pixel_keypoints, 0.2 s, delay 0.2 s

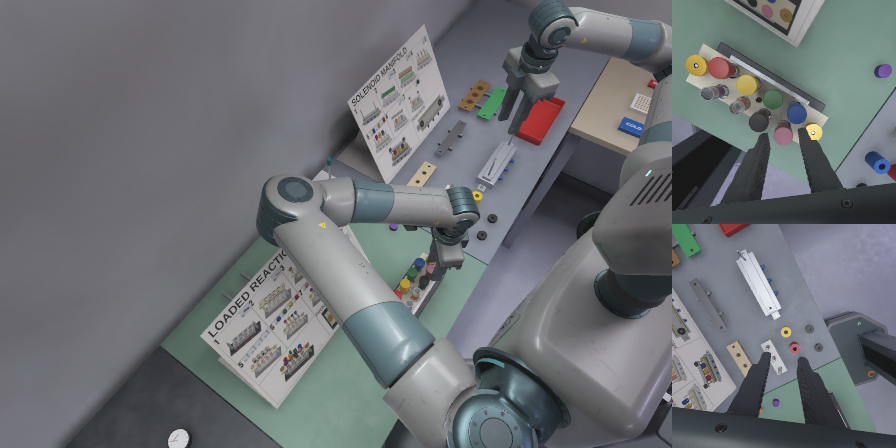R 417 -245 1059, 2 53 85, 32 80 -51, 36. L 241 107 1075, 2 53 85, -6 -85 53, 38. Base. Camera 1095, -1 -53 -85

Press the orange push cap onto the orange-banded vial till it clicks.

R688287500665336500677359500 L606513482594534486599570481 B500500500
